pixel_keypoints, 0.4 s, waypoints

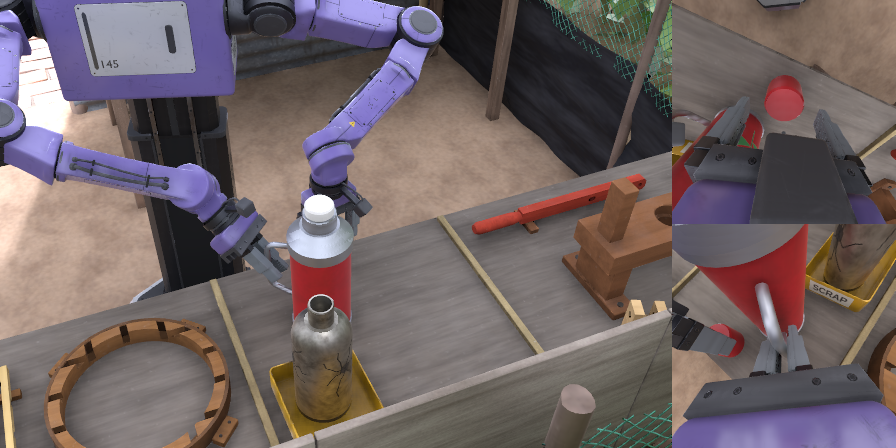R -108 84 1385, 68 70 23, -41 62 -67, 15. L -13 27 1483, 0 74 67, 83 -37 41, 94. Camera 1110, -1 -73 -68

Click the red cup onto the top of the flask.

R393499500442562496438573503 L494483526517534524470568525
